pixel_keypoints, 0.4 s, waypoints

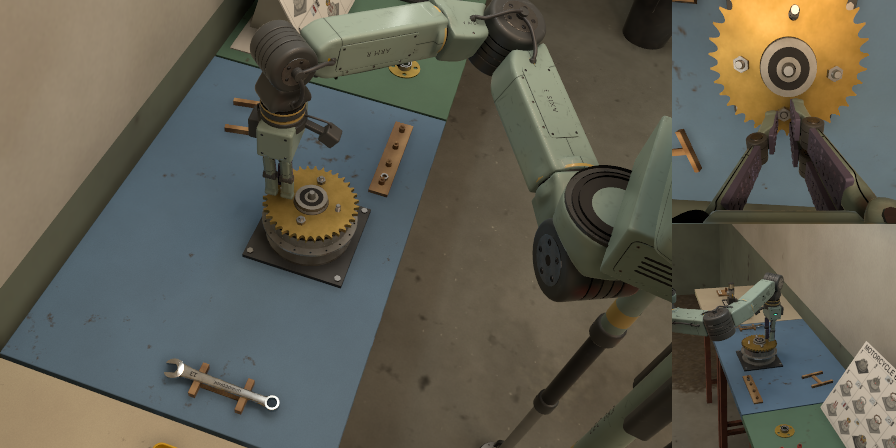R -85 -66 1049, -7 61 79, -25 76 -60, 12. Base. Camera 903, 8 -61 -79

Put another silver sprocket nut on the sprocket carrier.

R446354503450428500441443505 B500500500
